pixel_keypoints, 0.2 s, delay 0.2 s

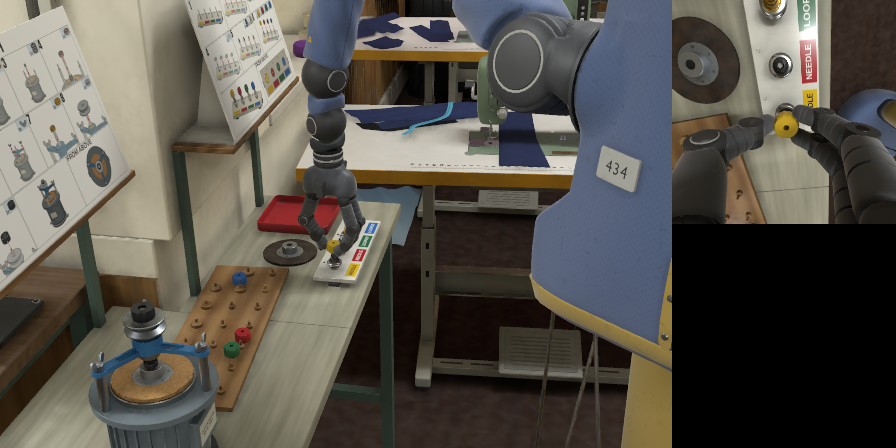R -8 38 1872, 4 89 44, 92 14 -37, 17, tips 0 -21 176, 15 19 178, -15 19 178. Base. Camera 936, -4 -90 -44

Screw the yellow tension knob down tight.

R493446500494522502498528499t500523490i500483493m500483493 B500500500
